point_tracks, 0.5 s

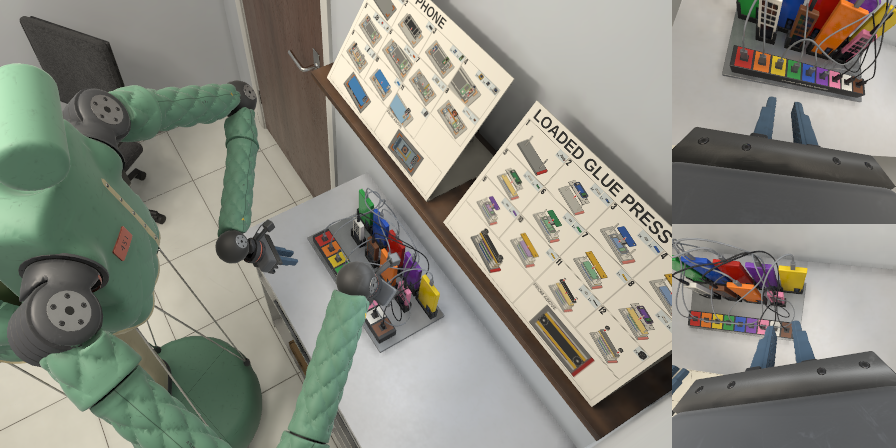R 127 164 1453, 39 18 90, 74 52 -43, 23. L -131 98 1668, 69 18 70, 42 69 -59, 23. Base. Camera 1625, -3 -54 -84
0: (368.9, 283.7, 1.344)
1: (378.6, 283.0, 1.462)
2: (391.7, 292.6, 1.443)
10: (257.5, 250.8, 1.584)
11: (292.7, 262.2, 1.656)
12: (287.3, 251.4, 1.681)
base: (0.000, 0.000, 0.000)

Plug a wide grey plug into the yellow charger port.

done
